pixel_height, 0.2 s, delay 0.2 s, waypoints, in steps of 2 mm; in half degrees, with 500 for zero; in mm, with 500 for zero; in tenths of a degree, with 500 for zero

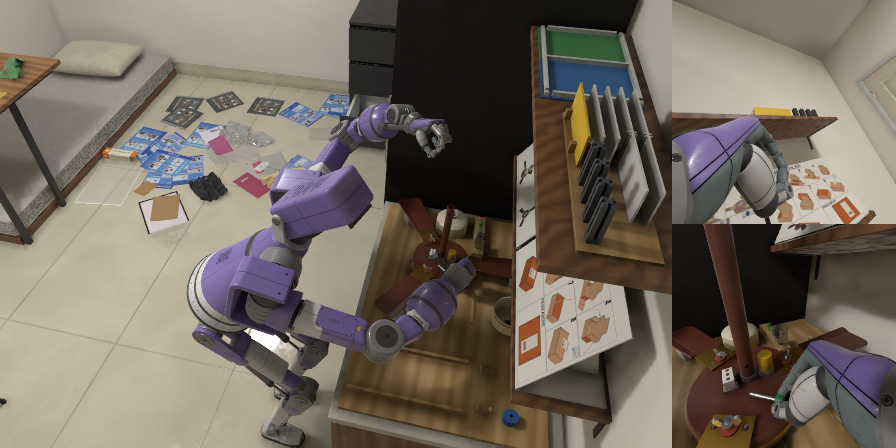R 345 1312 1087, -28 85 45, 85 0 53, 2, tips 16 33 124, 16 57 126, 6 44 68, -10 40 60. L 264 869 1124, 29 42 -86, -40 87 30, 0, tips 17 -39 106, 19 -51 107, 7 -44 68, -10 -41 61. Base. Camera 2181, -1 71 71, 100 1 0

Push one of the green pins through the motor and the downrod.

R449270439500500500498t500509498i502492497m500500498r500501498 L439154656500500500500t500499500i501501499m500500501r500500501 B500500500
